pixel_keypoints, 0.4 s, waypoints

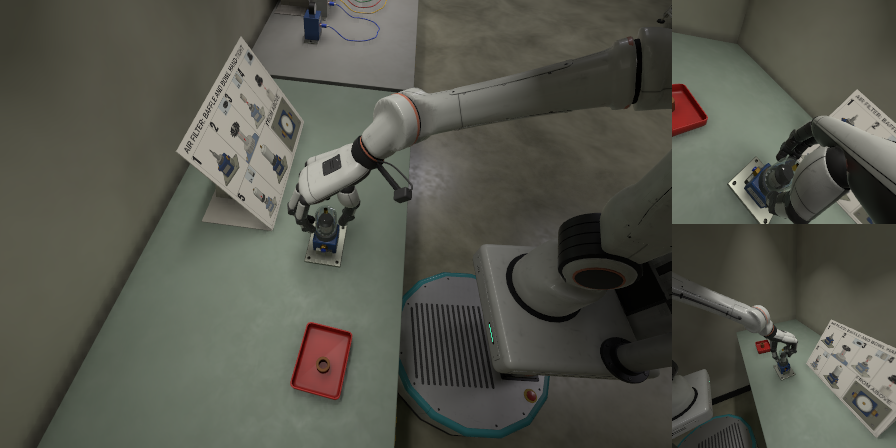R -21 -7 725, -1 52 85, -100 8 -6, 52, tips 21 30 177, 34 103 178, 9 103 178, -14 57 94, -30 55 84. Base. Camera 722, 1 -53 -85

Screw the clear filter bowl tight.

R488444500503482512474506486t500500500i500499500m500500500r500500500l500500500 B500500500
